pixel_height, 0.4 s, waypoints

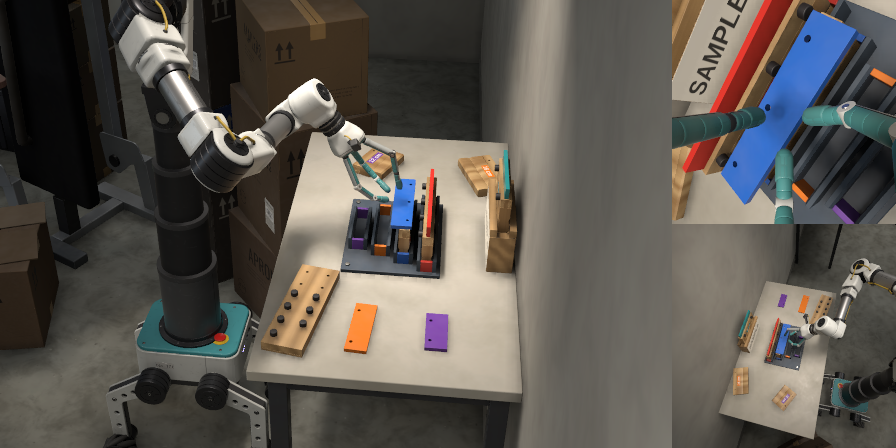R 128 1241 1928, 63 77 -8, -77 63 9, 34, tips 0 -24 199, 21 12 199, -20 12 199. Base. Camera 1381, 0 57 82, 100 0 0

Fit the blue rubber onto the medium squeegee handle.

R385199112493499432483t500505499i494497499m504497500 B500500500
